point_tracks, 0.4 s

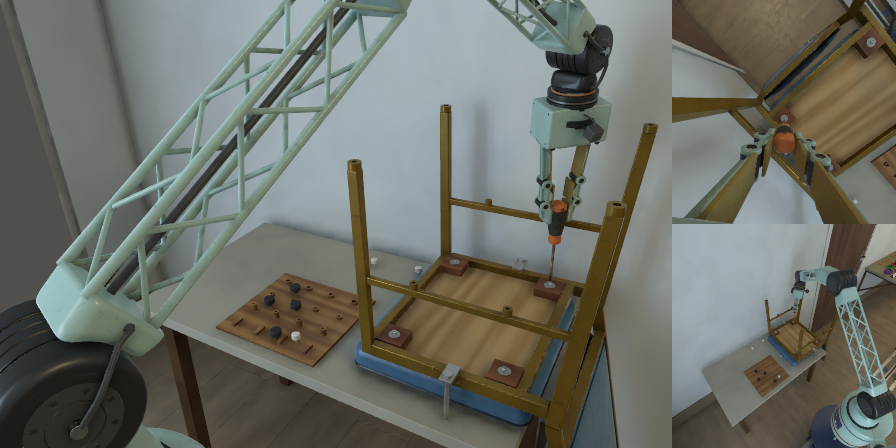R 467 -31 1156, 9 85 53, -99 15 -6, 32. Base. Camera 803, -6 -89 -44
0: (562.7, 157.0, 1.093)
1: (567.4, 206.8, 1.157)
2: (543.8, 210.4, 1.154)
base: (0.000, 0.000, 0.000)

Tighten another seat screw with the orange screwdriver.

0: (561.5, 157.3, 1.092)
1: (556.5, 207.4, 1.159)
2: (551.9, 211.2, 1.148)
